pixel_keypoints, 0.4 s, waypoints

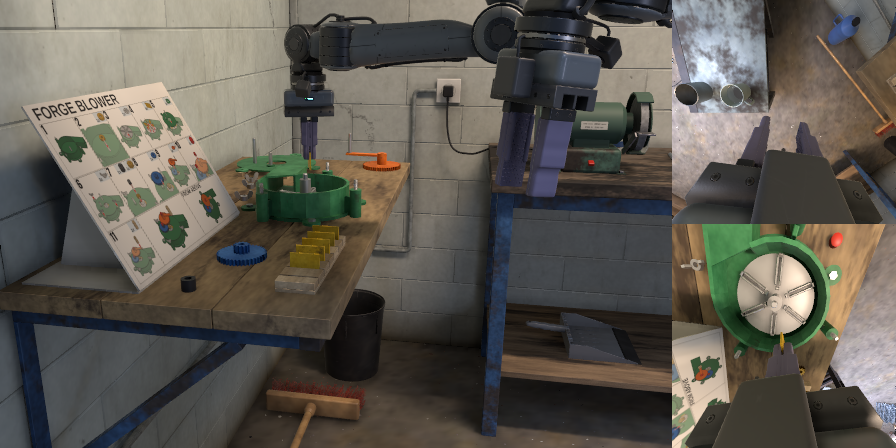R -53 -142 1296, 0 96 29, 99 -4 11, 2. L 188 -45 649, -11 96 24, -38 -26 88, 39. Base. Camera 1217, 0 -96 -29

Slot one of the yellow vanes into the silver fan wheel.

R472303569470388568477388565 L709247502669423501707441501 B500500500
